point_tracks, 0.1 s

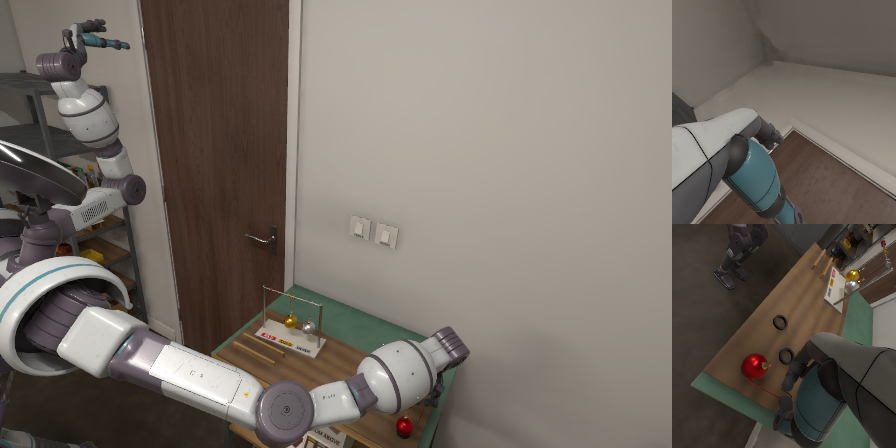R 252 523 1103, 32 87 38, -81 4 59, 0, tips 24 42 133, 27 70 135, 9 55 82. L -759 -640 1283, 61 -41 68, 73 63 -27, 119, tips 21 14 152, 30 -130 154, 6 -130 154. Base. Camera 1016, 7 -90 -43
0: (411.5, 373.0, 1.057)
1: (424.7, 403.4, 1.097)
2: (418.1, 401.7, 1.108)
3: (0.024, 0.042, 0.133)
4: (0.027, 0.070, 0.135)
5: (0.009, 0.055, 0.082)
10: (72.9, 37.0, 1.202)
11: (122.9, 44.7, 1.265)
12: (99.7, 24.2, 1.302)
13: (0.021, 0.014, 0.152)
14: (0.030, -0.130, 0.154)
15: (0.006, -0.130, 0.154)
base: (0.000, 0.000, 0.000)

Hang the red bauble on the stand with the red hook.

0: (410.2, 367.9, 1.082)
1: (422.6, 402.2, 1.107)
2: (416.2, 401.0, 1.119)
3: (0.025, 0.044, 0.131)
4: (0.028, 0.067, 0.134)
10: (72.8, 37.0, 1.202)
11: (122.8, 44.7, 1.265)
12: (99.6, 24.1, 1.302)
13: (0.021, 0.013, 0.152)
